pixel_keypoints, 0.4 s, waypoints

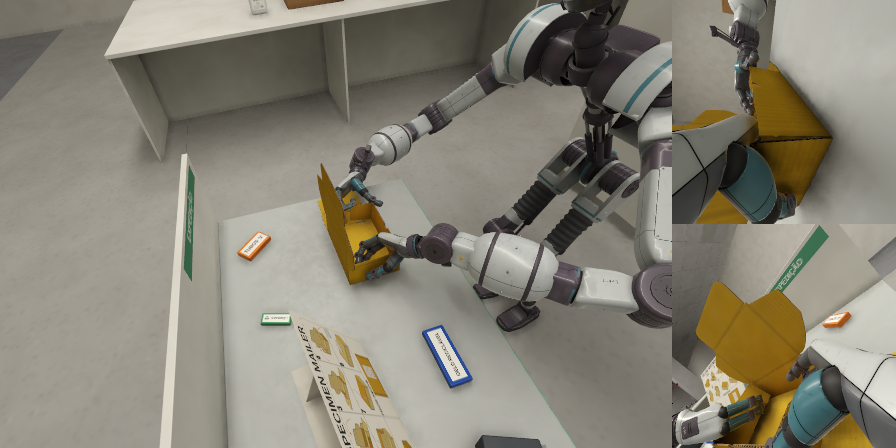R 75 -47 1212, 38 76 -53, -93 29 -24, 86, tips 22 -19 148, 22 120 155, 8 55 93. L 92 133 1080, -67 68 31, 35 64 -68, 30, tips 20 -35 152, 29 -85 154, 6 -85 153. Base. Camera 904, -8 -70 -71

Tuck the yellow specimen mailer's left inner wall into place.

R507441502534472500508484503t499504504i498500500m500499500 L559531496533575503529566488t502489497i500512498m500505499 B500500500
